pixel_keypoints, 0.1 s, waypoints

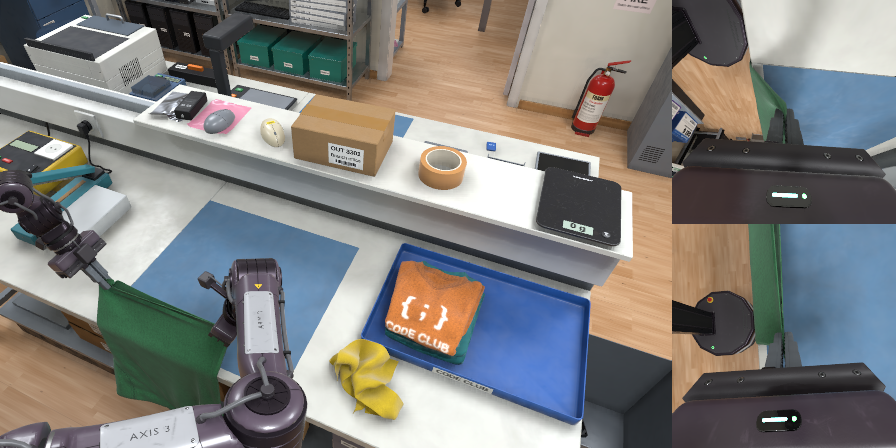R -245 232 1007, -43 49 76, 39 -66 64, 3. L -546 140 1099, 43 75 50, 40 -66 64, 3. Base. Camera 975, -1 -70 -72

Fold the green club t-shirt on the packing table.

R403628501385665499393648503 L235530501276578503267592499 B500500500
